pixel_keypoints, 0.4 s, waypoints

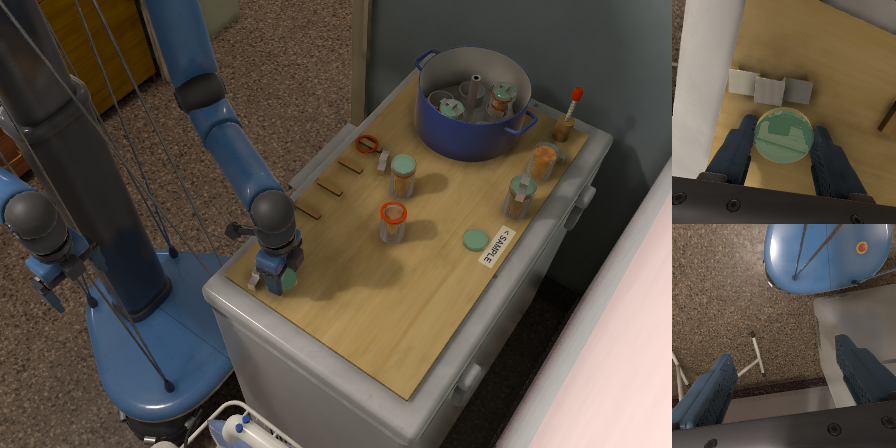R -480 113 1203, 1 57 82, 59 -66 46, 94. L -107 106 1299, 1 57 82, 45 -74 51, 53. Base. Camera 2000, -1 -57 -82

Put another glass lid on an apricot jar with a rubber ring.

R220537500 L444506471457540472441576475 B500500500
